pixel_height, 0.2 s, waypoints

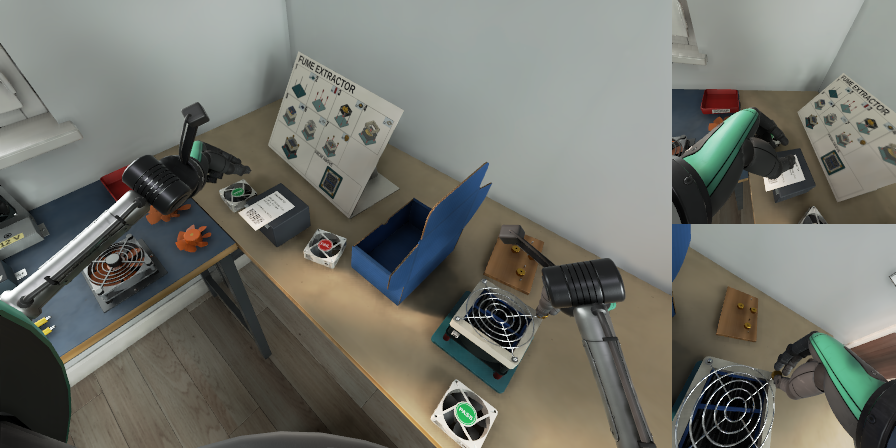R 365 526 266, 1 100 0, 86 -1 52, 4, tips 15 37 124, 24 56 125, 6 56 125, -10 40 66, -22 39 59. L -189 404 508, 56 64 52, 68 0 -74, 8, tips 15 -31 124, 15 -63 125, 7 -44 74, -10 -40 66, -21 -39 60. Base. Head 15 48. Camera 651, 0 75 66, 100 0 0

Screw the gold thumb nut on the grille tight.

R545307126499528501501t499500500i500499500m500502502r500500500l500500500 L239164247500500500501t500501500i500501500m500500500r500500499l500500499 E499500
